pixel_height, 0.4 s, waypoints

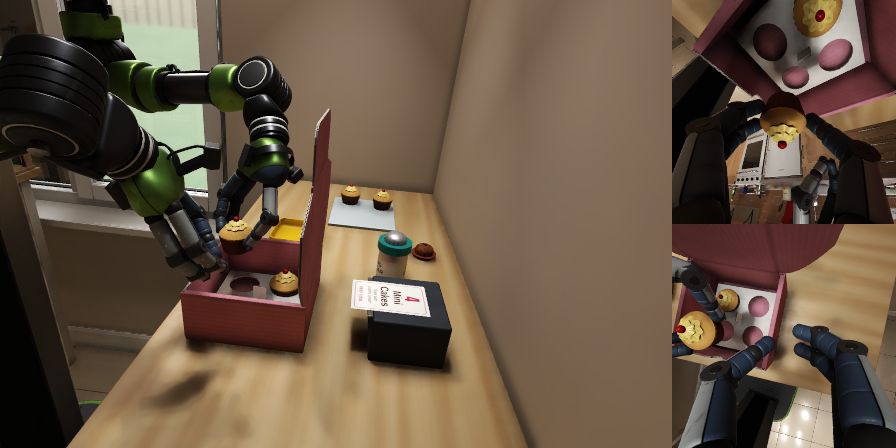R -137 255 425, 46 88 12, 19 3 -98, 20, tips 0 -19 145, 12 18 147, -12 18 147. L -129 279 547, -30 91 -29, 70 0 -72, 44, tips 0 31 145, 12 -29 146, -12 -31 146. Base. Camera 418, 3 42 91, 100 -8 0

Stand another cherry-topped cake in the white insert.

R209257163500501501499i500500500m500499500 L229249127500509500496t500497499i500501500m500502500 B500501500
